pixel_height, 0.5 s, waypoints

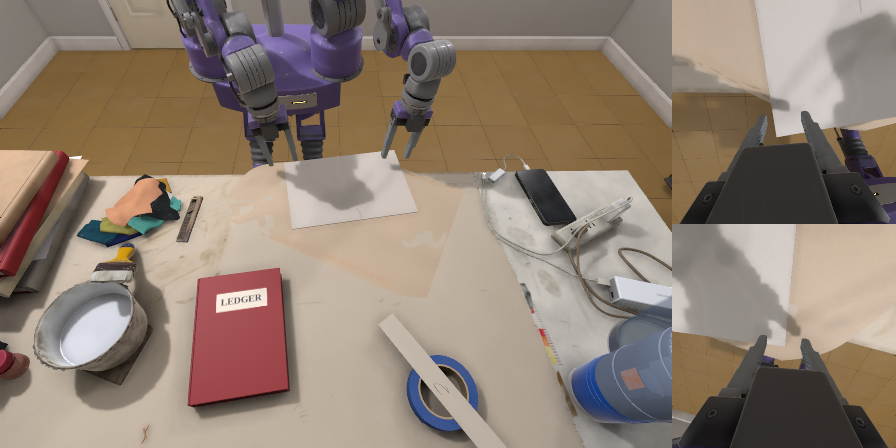R -125 590 597, 13 99 3, -98 13 -16, 50. L 160 590 619, -13 99 -3, -98 -14 -16, 50. Camera 629, 1 83 56, 100 -1 0

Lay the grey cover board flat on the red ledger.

R286153040501498497500 L391141039500497503500
